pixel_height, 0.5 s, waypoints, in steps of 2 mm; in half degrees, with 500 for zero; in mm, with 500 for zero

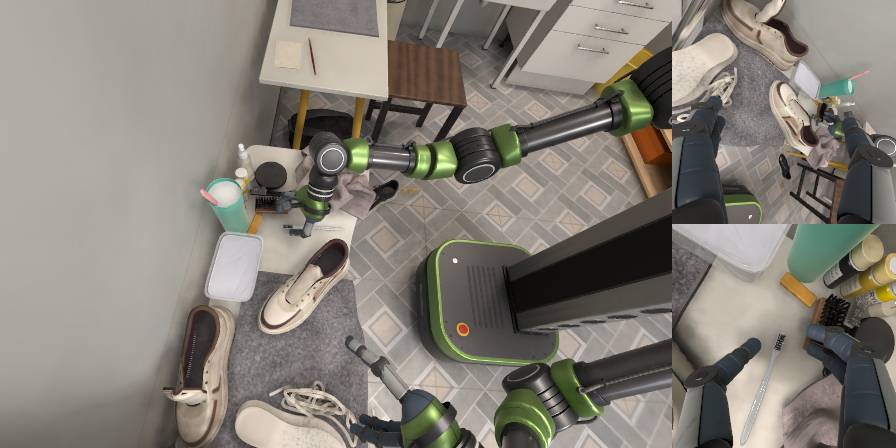R -35 737 360, -50 87 2, -42 -27 87, 50, tips 0 -34 146, 12 33 147, -12 32 147. L 99 532 -22, -64 67 38, -19 -61 77, 126, tips 0 75 145, 12 -74 147, -12 -74 147. Camera 1400, 11 90 43, 99 -12 0

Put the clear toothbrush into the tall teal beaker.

R286224311499499500477t500512499i500489500m500489500 L358386434501500499500t500500500i500500499m500500500
